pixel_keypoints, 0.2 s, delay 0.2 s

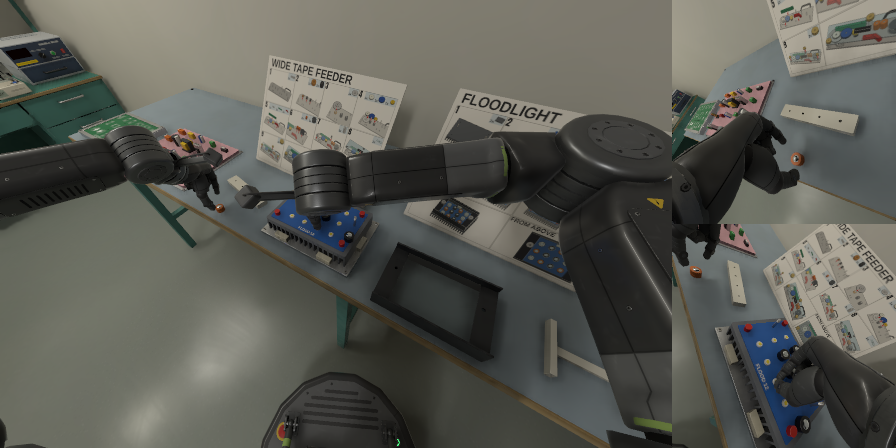R -41 -4 494, 2 63 77, -11 -77 63, 0, tips 15 39 123, 17 51 124, 7 43 71, -10 40 63, -21 39 57. L -319 -69 585, 1 64 77, 15 76 -63, 28, tips 15 -17 124, 15 -76 125, 6 -43 74, -10 -41 66, -21 -39 60. Base. Head 4 42. Camera 451, -1 -64 -77

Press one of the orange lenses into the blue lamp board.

R476428486482499488481489488t500494501i499511502m500501503r500500503l501500503 L356402506377469509380453501t500495500i500505500m500500499r500500500l500500500 B500500500
